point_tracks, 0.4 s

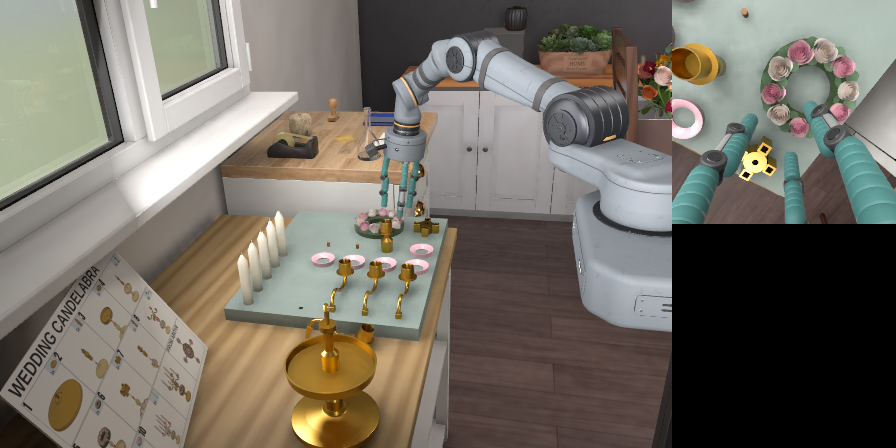R 158 -48 1567, -5 88 48, -88 -26 39, 59. Camera 746, -7 -90 -43
0: (401.8, 160.8, 1.510)
1: (411.3, 208.2, 1.552)
2: (382.8, 200.5, 1.583)

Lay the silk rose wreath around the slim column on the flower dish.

0: (401.5, 163.8, 1.511)
1: (410.8, 211.0, 1.555)
2: (382.4, 203.0, 1.585)
